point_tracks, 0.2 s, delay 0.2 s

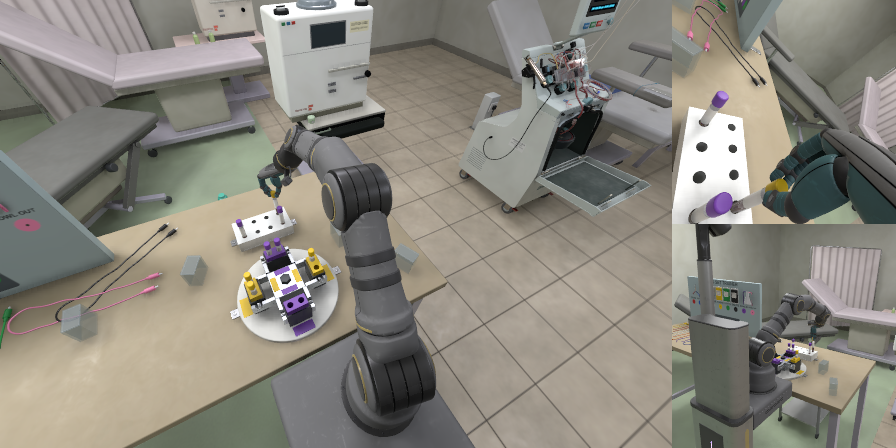R -188 -91 798, 0 66 75, -94 -26 22, 9, tips 13 28 104, 18 49 105, 4 51 105. Base. Camera 672, 0 -66 -76
0: (263.9, 158.7, 0.708)
1: (276.3, 193.7, 0.795)
2: (267.6, 191.4, 0.801)
3: (0.013, 0.028, 0.104)
4: (0.018, 0.049, 0.105)
5: (0.004, 0.051, 0.105)
base: (0.000, 0.000, 0.000)

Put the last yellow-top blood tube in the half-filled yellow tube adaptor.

0: (258.3, 128.2, 0.630)
1: (271.3, 170.2, 0.718)
2: (264.6, 168.7, 0.723)
3: (0.014, 0.034, 0.102)
4: (0.017, 0.045, 0.103)
5: (0.004, 0.048, 0.104)
